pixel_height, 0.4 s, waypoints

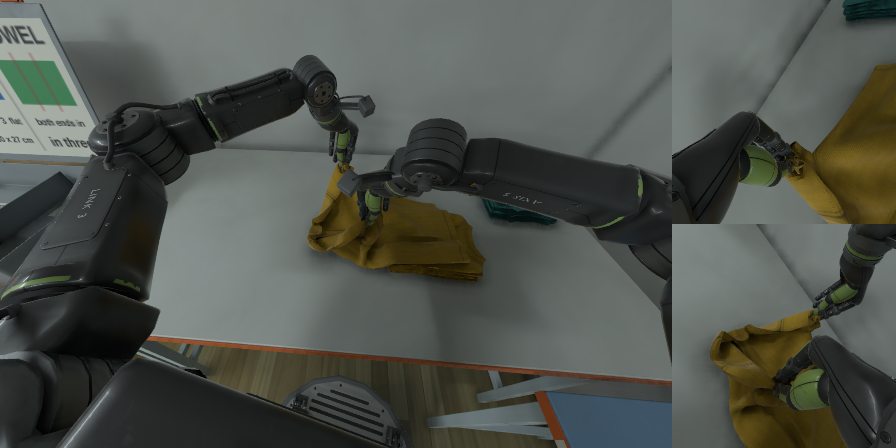R 67 340 332, 1 100 -2, -36 2 93, 0, tips 15 38 125, 22 49 125, 7 51 127, -13 47 122, -28 49 110. L 21 327 528, -4 100 -8, -53 -9 -84, 0, tips 15 -39 125, 21 -52 126, 5 -51 126, -12 -47 121, -28 -49 109. Base. Camera 460, 0 73 68, 100 0 0

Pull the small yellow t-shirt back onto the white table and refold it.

R356222131497523499500t504536482i496480490m497488494r500500500l500500500 L343161131500500500500t505464481i498521490m500511494r500500500l500500500 B500500500
